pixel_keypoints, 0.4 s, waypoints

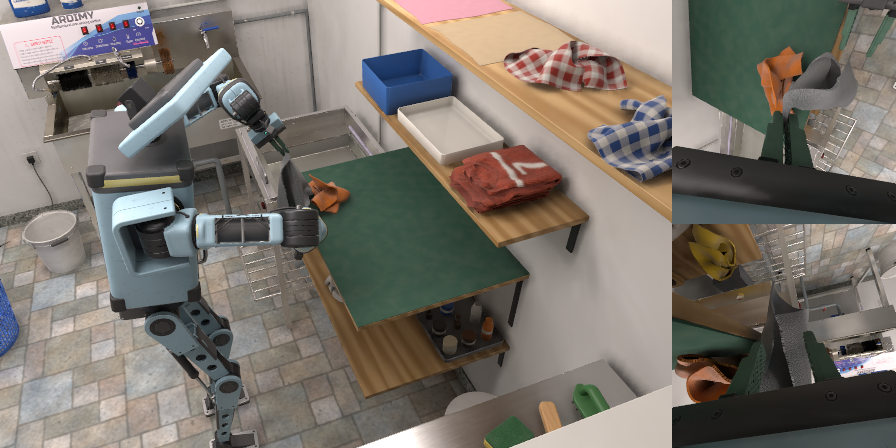R -145 8 1862, -21 -6 98, -95 24 -19, 45. L -170 -240 1807, 50 57 65, -80 59 10, 4. Base. Camera 2092, -5 -77 -64

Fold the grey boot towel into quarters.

R461505501466499501447505501 L426352500446391500449387500 B501500500
